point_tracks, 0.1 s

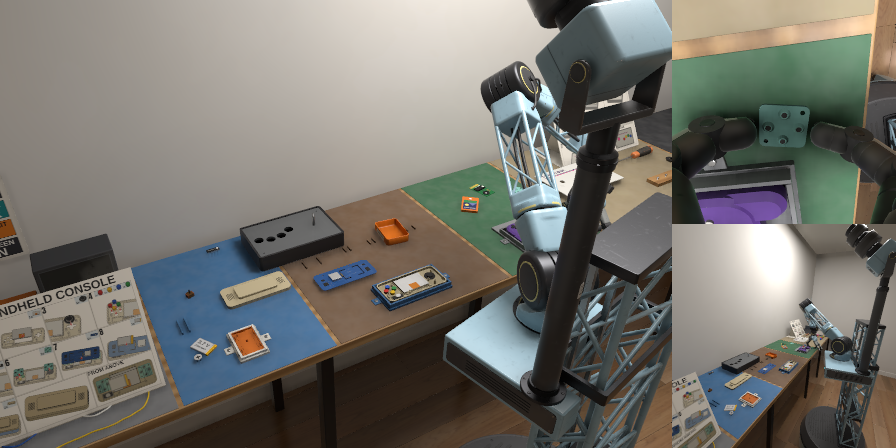R 796 23 1959, 4 84 54, 30 51 -81, 44, tips 0 -35 158, 30 125 156, 0 32 160, -30 123 159. Base. Camera 1115, -3 -84 -55
0: (584.3, 198.6, 1.893)
1: (571.3, 225.1, 1.984)
2: (583.5, 235.2, 1.933)
3: (0.000, -0.035, 0.158)
4: (0.030, 0.125, 0.156)
5: (0.000, 0.032, 0.160)
6: (-0.030, 0.123, 0.159)
base: (0.000, 0.000, 0.000)

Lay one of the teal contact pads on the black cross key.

0: (584.2, 198.9, 1.894)
1: (571.8, 225.9, 1.982)
2: (582.8, 234.9, 1.936)
3: (0.000, -0.029, 0.158)
5: (0.000, 0.028, 0.160)
6: (-0.030, 0.125, 0.156)
